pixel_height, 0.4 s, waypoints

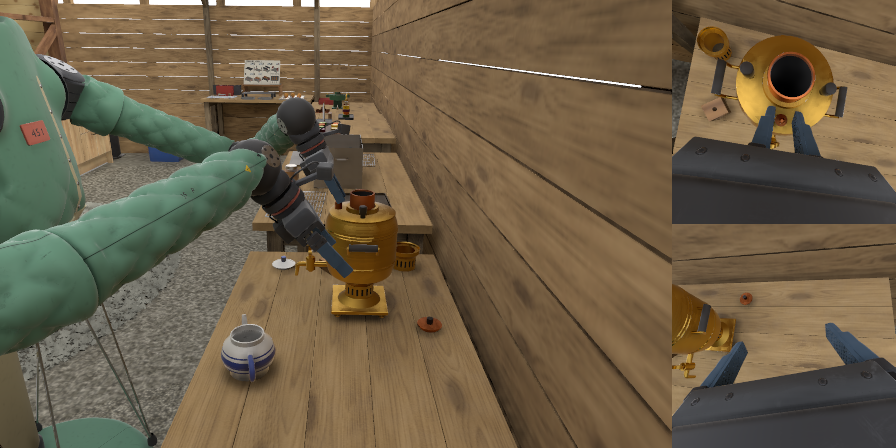R 3 337 750, 62 77 15, 23 0 -97, 110. L 13 331 1077, 48 87 -2, -4 0 -100, 25. Base. Camera 628, 0 35 94, 100 -1 0

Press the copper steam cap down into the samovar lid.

R334253292 L339194299500500500475 B500500500
